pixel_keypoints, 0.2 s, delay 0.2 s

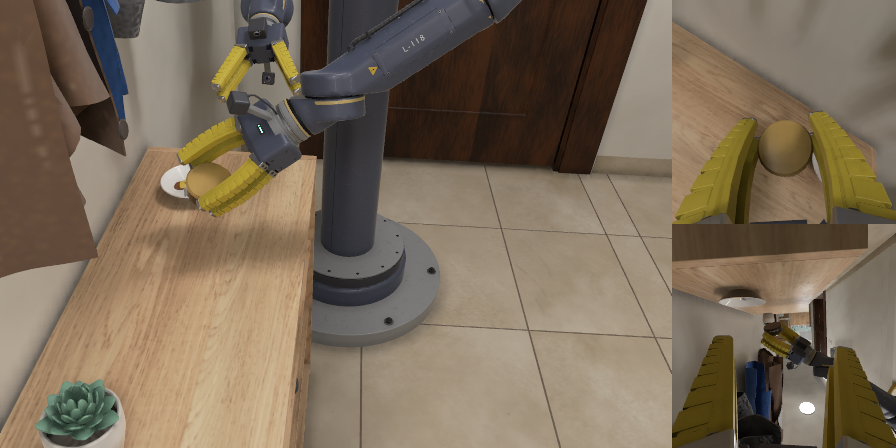R -142 -237 1179, -2 83 -56, 99 -6 -12, 110. L -202 -58 963, -83 52 18, -42 -81 40, 63. Camera 653, 4 -80 -60

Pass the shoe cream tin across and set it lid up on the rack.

R426235500386306500456297500 L409419479334484451359531448
